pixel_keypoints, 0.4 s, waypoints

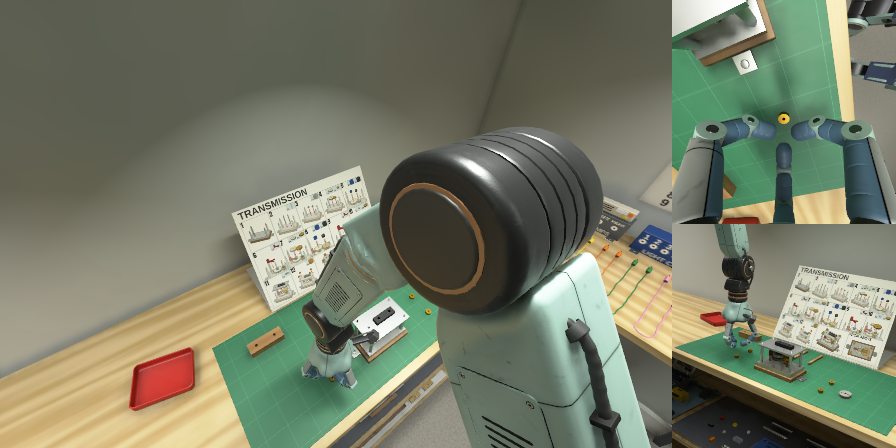R -9 336 651, 0 75 66, -23 64 -73, 19, tips 0 -18 132, 15 9 131, -15 8 132. Base. Camera 724, 0 -75 -66

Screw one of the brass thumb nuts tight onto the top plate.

R495683505497705508493735500t500500500i500500501m500500501 B500500500
